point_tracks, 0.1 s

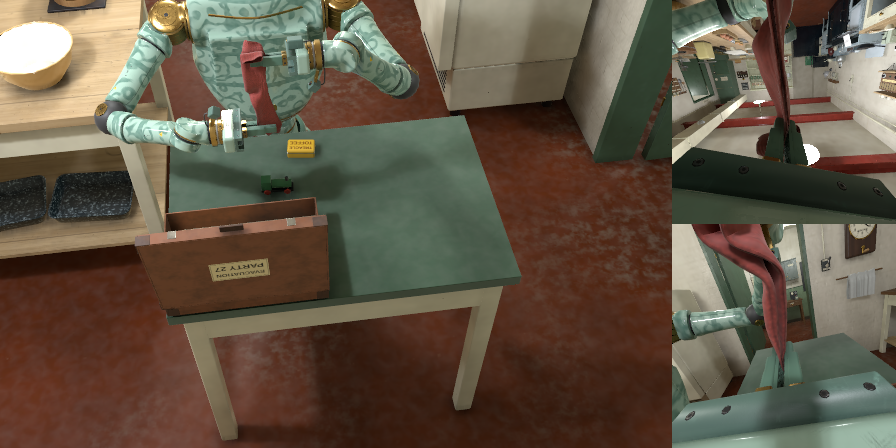R -162 -244 1853, 99 -11 6, 13 76 -64, 4. L -185 -372 1690, -99 11 -6, 11 54 -84, 4. Base. Camera 1542, -2 -64 -77
0: (222.5, 130.6, 1.845)
1: (270.1, 122.3, 1.860)
2: (270.8, 128.8, 1.845)
10: (306.3, 54.9, 1.697)
11: (254.1, 61.8, 1.680)
12: (253.9, 58.2, 1.700)
base: (0.000, 0.000, 0.000)

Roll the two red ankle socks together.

0: (222.3, 130.1, 1.842)
1: (270.1, 122.4, 1.856)
2: (270.7, 127.8, 1.843)
10: (306.5, 54.6, 1.696)
11: (254.2, 60.3, 1.680)
12: (254.3, 59.3, 1.699)
